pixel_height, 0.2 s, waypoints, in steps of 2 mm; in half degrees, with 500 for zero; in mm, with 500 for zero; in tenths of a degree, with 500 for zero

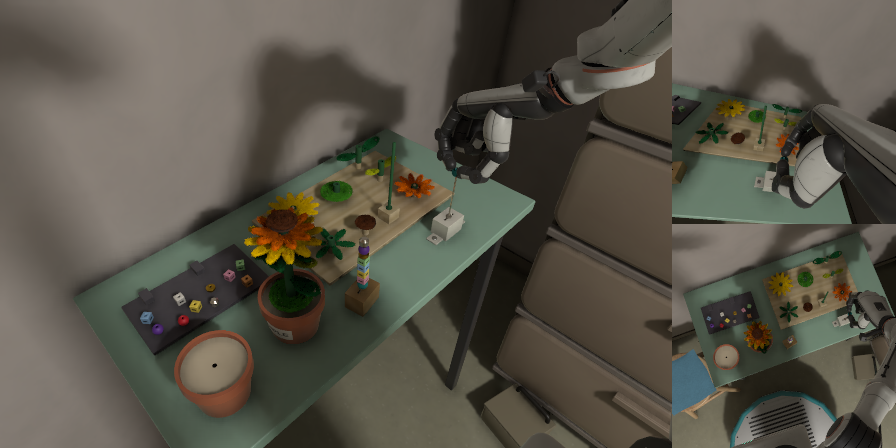R 200 473 654, -30 94 -16, -48 0 88, 0, tips 24 50 155, 26 80 157, 9 63 94, -14 59 84, -31 57 76. Base. Camera 1368, -1 67 74, 100 2 0

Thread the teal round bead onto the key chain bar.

R453175446501499501499t500503499i500497498m500500501r500500500l500500499 B500499500
